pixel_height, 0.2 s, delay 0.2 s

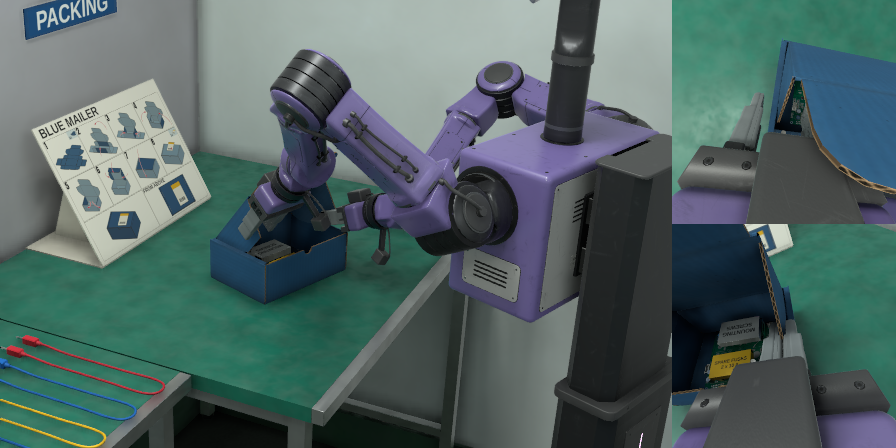R 19 821 1904, -67 38 64, 70 1 72, 6. L -115 782 1758, -44 79 43, 69 0 72, 47. Base. Camera 929, 2 40 92, 100 -4 0

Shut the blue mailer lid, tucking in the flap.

R329216108500500500494 L263205202479523498500 B500500500
